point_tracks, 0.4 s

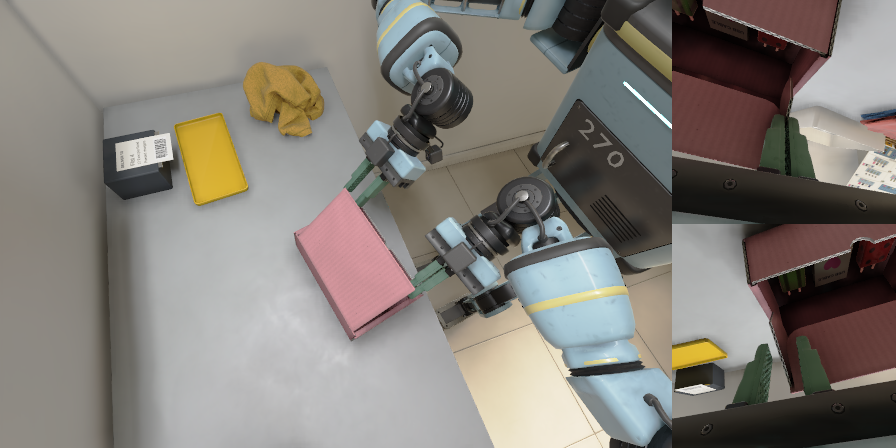R 37 -57 575, -58 62 52, 48 78 -40, 27. L 127 107 513, -69 63 35, 57 78 -25, 2. Base. Camera 646, 5 -42 -91
0: (400.2, 143.2, 0.512)
1: (348.8, 183.1, 0.584)
2: (361.6, 201.9, 0.565)
10: (474.1, 243.9, 0.471)
11: (416.4, 293.3, 0.511)
12: (407.9, 282.2, 0.516)
base: (0.000, 0.000, 0.000)

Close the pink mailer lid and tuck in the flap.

0: (383.7, 125.8, 0.481)
1: (341.7, 174.8, 0.569)
2: (363.5, 198.9, 0.536)
10: (469.4, 248.4, 0.540)
11: (415.9, 292.7, 0.548)
12: (408.9, 283.1, 0.553)
